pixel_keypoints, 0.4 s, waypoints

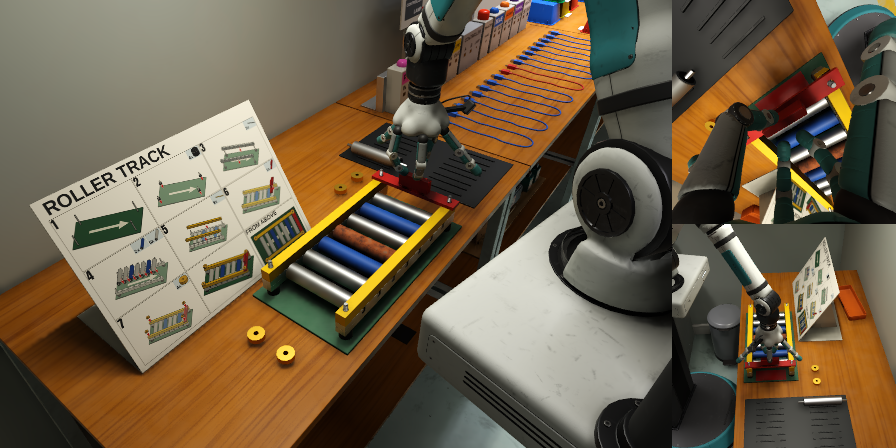R 163 -116 1003, 1 78 63, -61 50 -61, 32, tips 0 -24 146, 113 -37 129, 14 19 147, -14 19 146, -109 -35 133. Base. Camera 662, -1 -78 -63

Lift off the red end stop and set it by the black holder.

R582355518584424518570443514t500500500i501500499m500500500r500500501l496499496 B500500500
